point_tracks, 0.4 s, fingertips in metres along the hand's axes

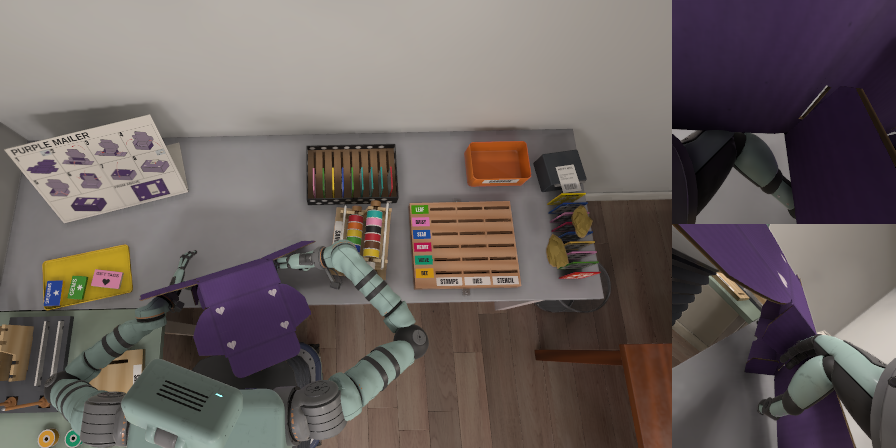R -139 130 1324, -42 24 88, -91 -14 -40, 57, tips 12 4 104, 18 74 105, 3 74 105. L -415 156 1369, 71 -6 70, 30 93 -22, 81, tips 12 31 89, 18 -111 90, 3 -111 91. Base. Camera 2206, -1 -27 -96
0: (303.1, 259.2, 1.219)
1: (301.0, 267.3, 1.339)
2: (276.7, 264.7, 1.308)
3 thumb: (0.012, 0.004, 0.104)
4 index: (0.018, 0.074, 0.105)
5 middle: (0.003, 0.074, 0.105)
10: (163.9, 278.7, 1.285)
11: (205.6, 288.4, 1.358)
12: (198.2, 257.6, 1.380)
13 thumb: (0.012, 0.031, 0.089)
14 index: (0.018, -0.111, 0.090)
15 middle: (0.003, -0.111, 0.091)
base: (0.000, 0.000, 0.000)

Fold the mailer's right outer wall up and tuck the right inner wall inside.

0: (303.1, 259.0, 1.219)
1: (301.1, 267.1, 1.339)
2: (276.7, 264.6, 1.309)
10: (164.0, 278.5, 1.286)
11: (205.7, 288.3, 1.358)
12: (198.3, 257.5, 1.380)
15 middle: (0.003, -0.111, 0.090)
base: (0.018, 0.000, 0.000)
